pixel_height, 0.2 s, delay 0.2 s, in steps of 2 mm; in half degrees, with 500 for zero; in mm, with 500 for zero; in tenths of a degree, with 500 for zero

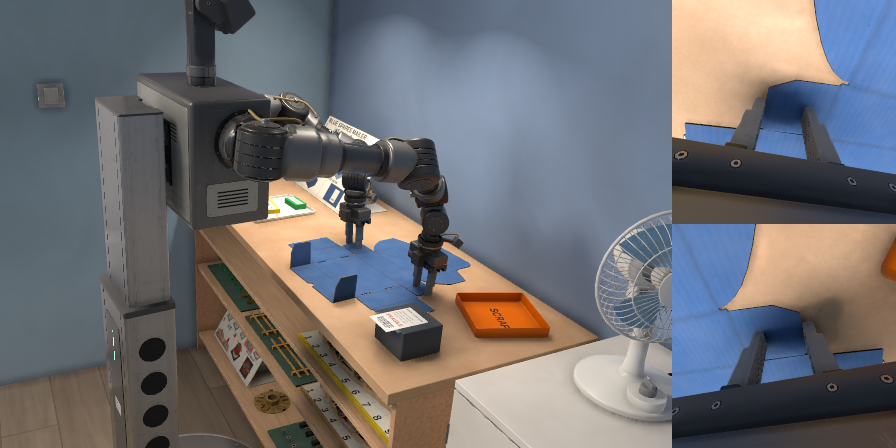R 287 814 1643, -4 100 6, 53 7 -84, 41. L 104 813 1929, 4 100 -7, 54 -8 -84, 41. Base. Camera 1629, 2 36 93, 100 -6 0

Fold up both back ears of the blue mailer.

R419272425501500501499 L357233425499500499499
